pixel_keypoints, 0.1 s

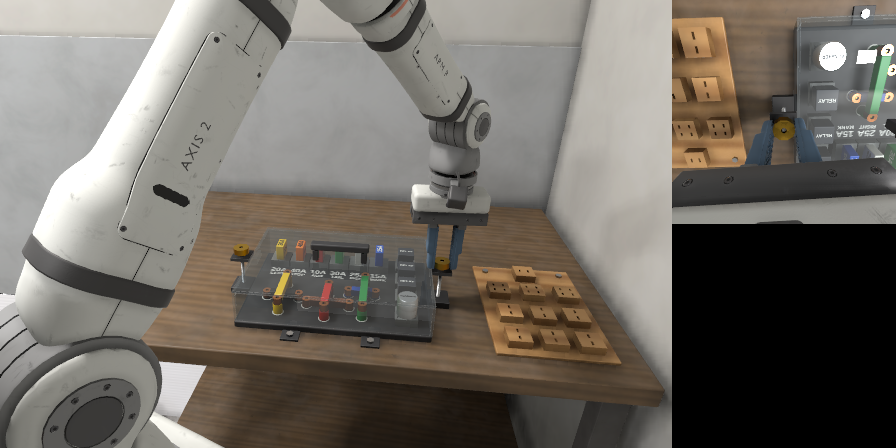R 171 58 766, -1 90 43, -100 -4 5, 24. Base. Camera 458, 1 -90 -43

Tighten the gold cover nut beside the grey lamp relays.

R614449500616554499594551501 B500500500
